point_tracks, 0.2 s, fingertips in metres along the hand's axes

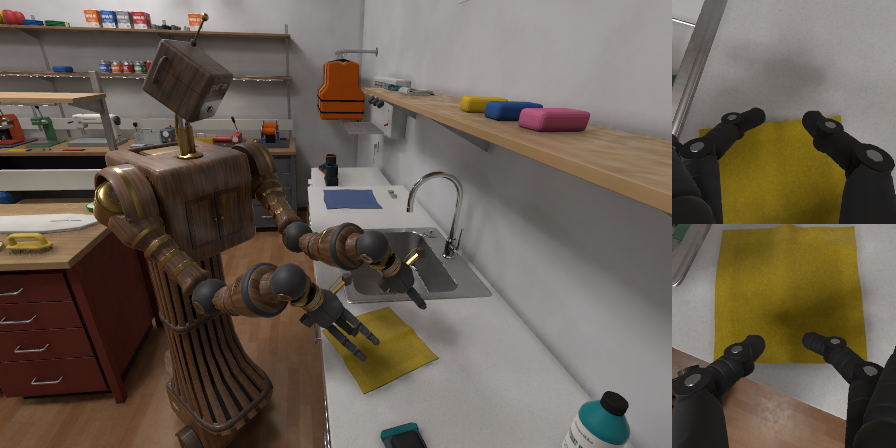R 28 251 841, 54 56 63, 51 37 -77, 32, tips 0 -26 145, 23 101 131, 0 24 146, -23 103 129. L 221 204 913, 57 65 51, 30 41 -86, 31, tips 0 25 145, 23 -103 129, 0 -24 146, -23 -98 133. Camera 1609, 2 -90 -43
0: (319.1, 303.3, 0.766)
1: (340.9, 316.8, 0.861)
2: (352.0, 329.2, 0.821)
3 thumb: (0.000, -0.026, 0.145)
4 index: (0.023, 0.101, 0.131)
5 middle: (0.000, 0.024, 0.146)
6 ring: (-0.023, 0.103, 0.129)
10: (394.8, 272.6, 0.852)
11: (420.8, 303.5, 0.891)
12: (411.3, 292.1, 0.935)
13 thumb: (0.000, 0.025, 0.145)
14 index: (0.023, -0.103, 0.129)
15 middle: (0.000, -0.024, 0.146)
16 ring: (-0.023, -0.098, 0.133)

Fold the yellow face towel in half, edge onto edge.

0: (319.3, 303.4, 0.766)
1: (341.0, 316.8, 0.861)
2: (352.0, 329.3, 0.821)
4 index: (0.023, 0.103, 0.128)
5 middle: (0.000, 0.023, 0.146)
10: (394.6, 272.4, 0.852)
11: (420.7, 303.4, 0.890)
12: (411.1, 292.0, 0.935)
13 thumb: (0.000, 0.026, 0.145)
14 index: (0.023, -0.102, 0.130)
15 middle: (0.000, -0.025, 0.146)
16 ring: (-0.023, -0.103, 0.128)
